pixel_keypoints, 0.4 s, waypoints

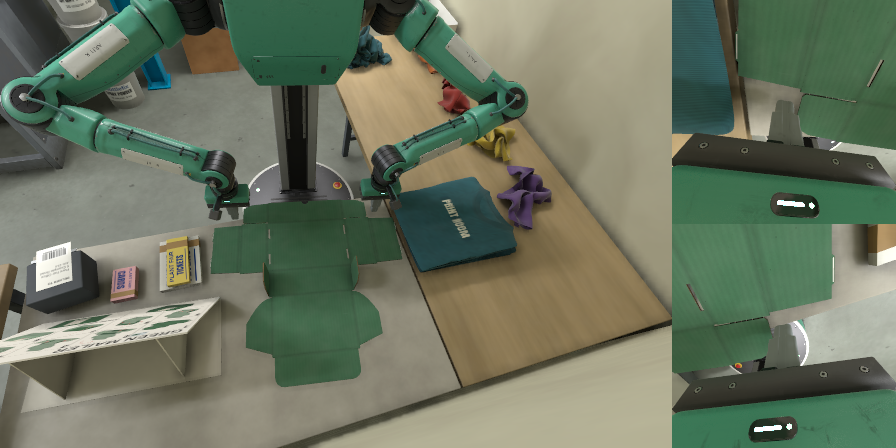R -302 -27 962, -8 51 86, -99 5 -12, 0. L 121 -53 1016, -8 51 86, -99 6 -13, 0. Base. Camera 863, 8 -51 -85

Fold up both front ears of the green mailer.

R397455523408490521401490521 L537446519528480517534479517 B500500500
